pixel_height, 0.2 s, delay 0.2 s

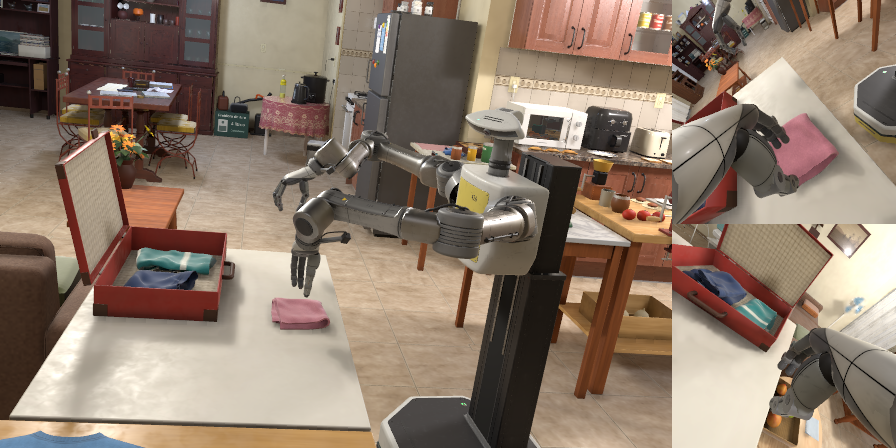R -89 579 2059, -7 100 -1, -99 -7 -10, 43, tips 14 21 134, 25 80 136, 7 80 136, -11 81 131. L -6 646 1549, 2 100 -9, 16 -9 -98, 51, tips 13 -18 134, 25 -85 135, 6 -86 136, -11 -86 131. Base. Camera 762, 3 29 96, 99 -11 0

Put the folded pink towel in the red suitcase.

R289206183500500500501t500500500i500501500m500500500r500501500 L302283099500500500492t500494500i500505500m500504500r500503500
